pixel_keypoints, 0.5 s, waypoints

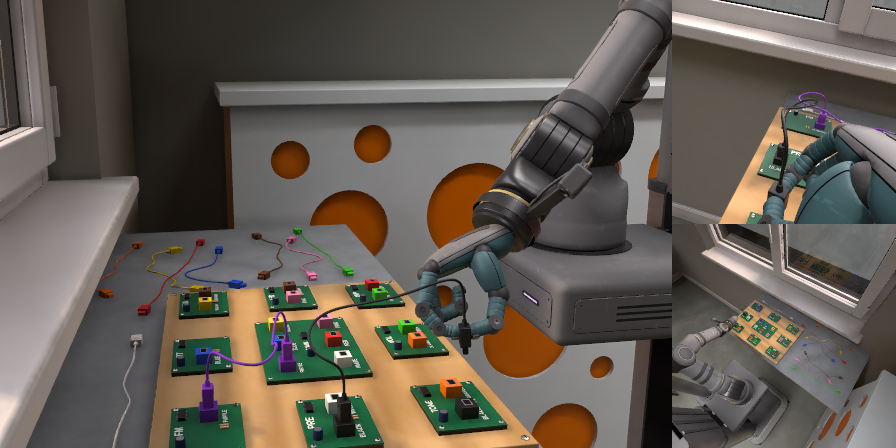R 110 102 649, 2 93 -38, -100 1 -4, 1, tips 17 28 91, 16 46 92, 6 38 52. Base. Camera 1133, -1 -98 -22

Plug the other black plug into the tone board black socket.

R617545514638736513619736513t500510495i502492495m500500500 B500500500
